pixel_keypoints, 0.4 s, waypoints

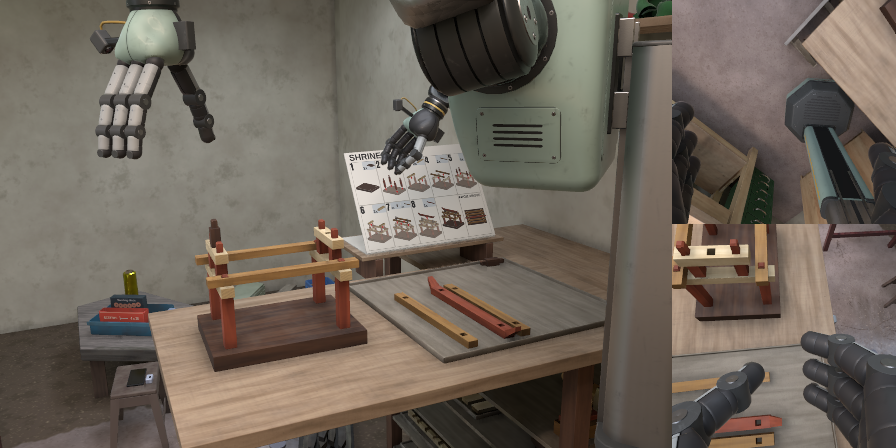R 145 -140 1479, -55 83 4, -35 -28 90, 29, tips 0 -24 145, 23 22 146, 0 22 147, -23 22 146. L -207 -106 755, 3 97 24, 48 -23 85, 126, tips 0 76 145, 23 -74 147, 0 -74 147, -23 -74 147. Base. Camera 559, -3 -97 -24

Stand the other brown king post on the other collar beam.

R616352550609423557597417560t500501500i500500500m500500500r500500500 L321216500 B500500500
